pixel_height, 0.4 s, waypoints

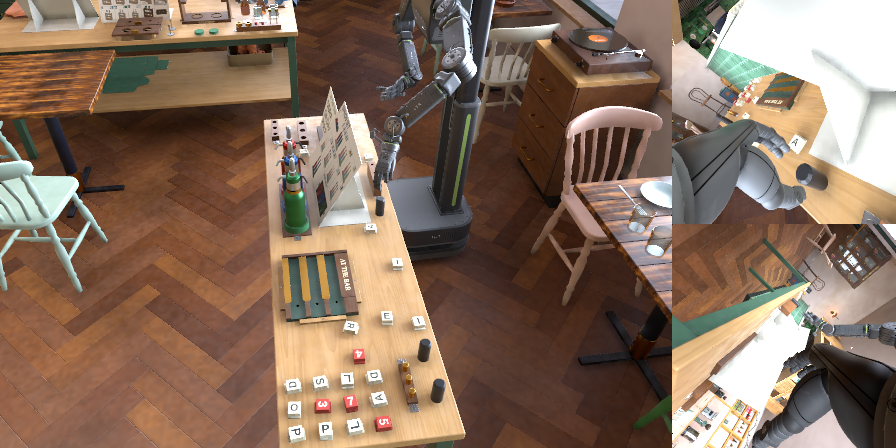R 196 1201 2252, -99 0 -15, 15 0 -99, 81, tips 13 -8 104, 18 87 105, 3 87 105, -11 87 102, -23 85 87. L 152 1179 1556, 0 100 2, 35 -2 93, 44, tips 13 -11 104, 20 -67 105, 6 -68 105, -8 -34 56, -18 -33 50. Base. Camera 1312, 0 66 75, 100 1 0

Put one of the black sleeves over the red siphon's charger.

R380092111500500500500t500499500i500500500m500500500r500500500l500501499 L380191103498493500499t500500500i500500500m500500500r500500499l500500500 B500500500
